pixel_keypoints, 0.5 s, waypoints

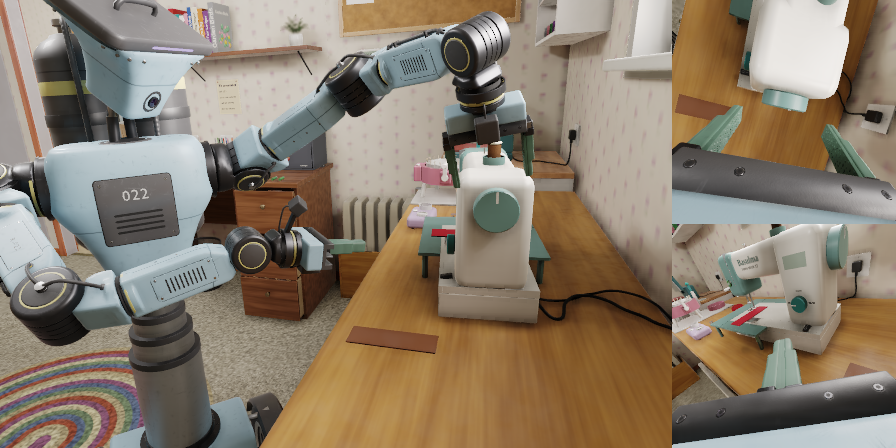R 41 41 848, 91 -1 40, 39 26 -88, 0. L 252 -83 730, 30 78 55, 94 -15 -30, 100. Camera 1210, -5 -95 -30

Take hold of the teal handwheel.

R461556510518549513524556507 L644322500692413500616433500
